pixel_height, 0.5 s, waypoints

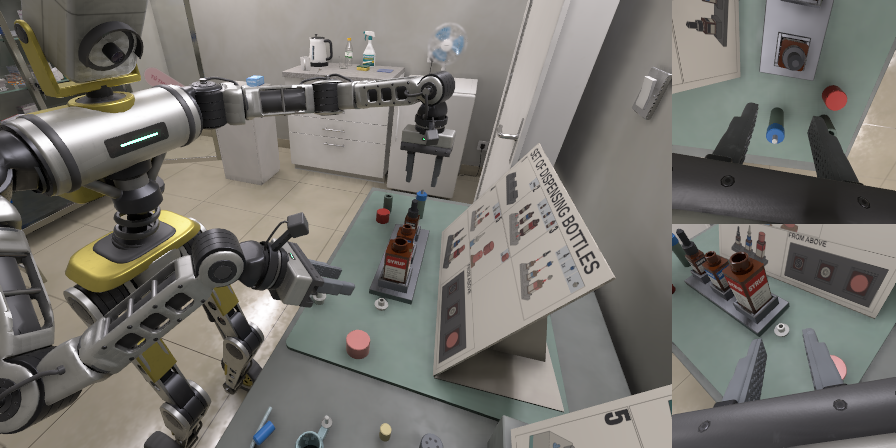R 7 395 410, 78 53 34, 44 -7 -89, 36. L 208 366 730, 0 100 0, -91 0 41, 50. Camera 525, 0 56 83, 100 0 0

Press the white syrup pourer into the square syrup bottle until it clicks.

R364289072507514503500 L422176150500395500500
